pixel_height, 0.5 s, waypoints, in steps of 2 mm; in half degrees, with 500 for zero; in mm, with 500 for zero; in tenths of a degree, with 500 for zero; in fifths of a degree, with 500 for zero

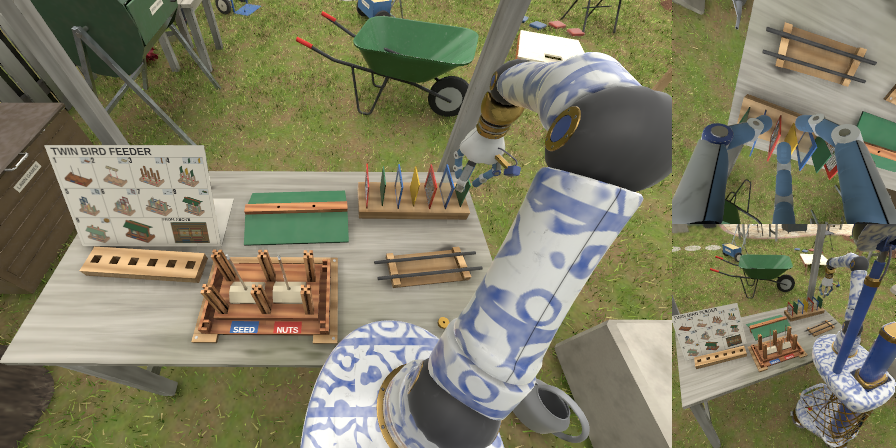R 318 541 523, 1 100 1, -99 1 15, 32, tips 0 -24 147, 21 12 147, -21 12 147. Base. Head 0 54. Camera 1593, 0 81 59, 100 0 0

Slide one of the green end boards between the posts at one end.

R443176516501583501472t500510498i489494496m511494496 B500500500 E500500
